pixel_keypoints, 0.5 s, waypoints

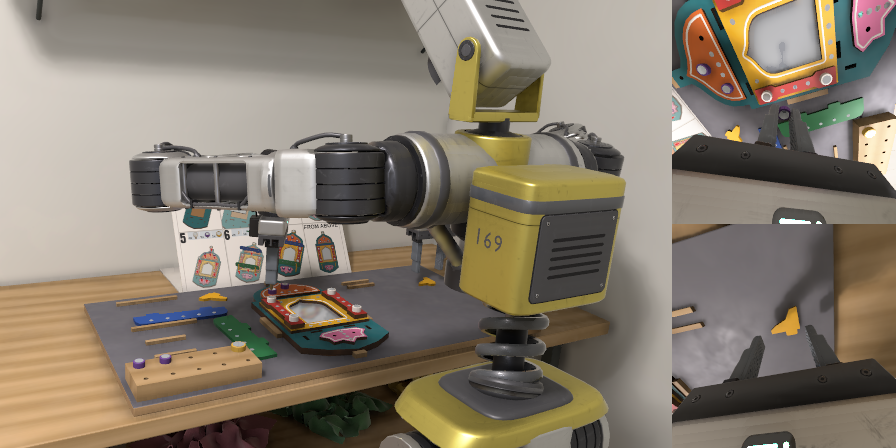R 215 98 1499, -7 97 24, 86 -6 50, 58. L -122 98 1219, -7 97 23, 0 23 -97, 16. Base. Camera 509, 7 -97 -25

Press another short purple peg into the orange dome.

R595487500577563500603558500 L471472598467557604468553590 B500500500
